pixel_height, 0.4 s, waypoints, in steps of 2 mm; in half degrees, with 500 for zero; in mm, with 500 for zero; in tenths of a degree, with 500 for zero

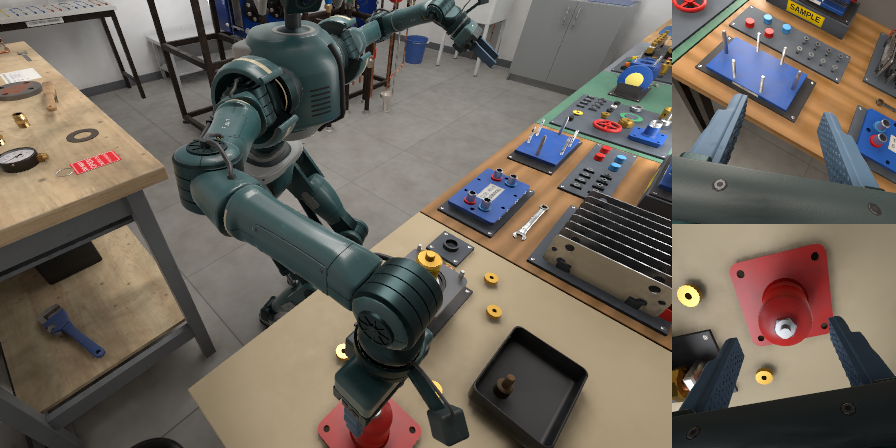R 56 456 173, 1 100 0, -71 0 -71, 72. L 458 308 1065, 76 55 -35, -42 1 -91, 60. Base. Camera 1354, 1 67 74, 100 -1 0

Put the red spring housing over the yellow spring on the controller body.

R369422405 B500500500
